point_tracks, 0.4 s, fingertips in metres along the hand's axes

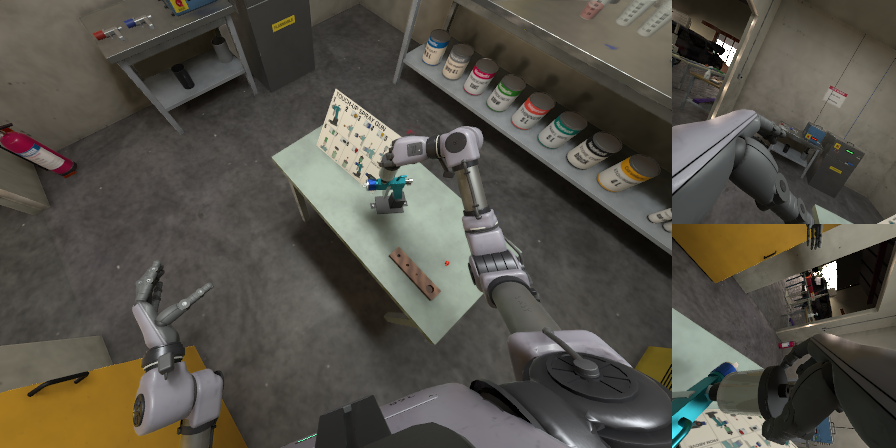R 184 -213 737, -23 -22 95, -96 21 -18, 45, tips 14 5 124, 24 85 126, 5 45 63, -12 43 55, -28 40 51. L -341 119 497, 25 -71 66, 91 40 8, 96, tips 15 12 123, 26 -105 124, 5 -106 125, -16 -106 122, -40 -102 103. Base. Head -18 69. Camera 958, 0 -36 -93
0: (411.0, 155.9, 0.623)
1: (399.9, 156.8, 0.743)
2: (381.8, 160.0, 0.731)
3 thumb: (0.014, 0.005, 0.124)
4 index: (0.024, 0.085, 0.126)
5 middle: (0.005, 0.045, 0.063)
6 ring: (-0.012, 0.043, 0.055)
7 little: (-0.028, 0.040, 0.051)
10: (136.2, 332.6, 0.418)
11: (206.5, 286.6, 0.501)
12: (155.9, 266.8, 0.492)
13 thumb: (0.015, 0.012, 0.123)
14 index: (0.026, -0.105, 0.124)
15 middle: (0.005, -0.106, 0.125)
16 ring: (-0.016, -0.106, 0.122)
17 little: (-0.040, -0.102, 0.103)
base: (0.000, 0.000, 0.000)
head: (-0.313, 1.201)

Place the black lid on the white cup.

0: (413.4, 152.4, 0.608)
1: (402.8, 155.2, 0.730)
2: (382.0, 158.1, 0.716)
3 thumb: (0.015, -0.001, 0.124)
4 index: (0.025, 0.092, 0.126)
5 middle: (0.005, 0.044, 0.067)
6 ring: (-0.012, 0.041, 0.060)
7 little: (-0.028, 0.039, 0.054)
10: (136.1, 332.6, 0.418)
11: (206.4, 286.6, 0.502)
12: (155.8, 266.8, 0.493)
head: (-0.311, 1.200)
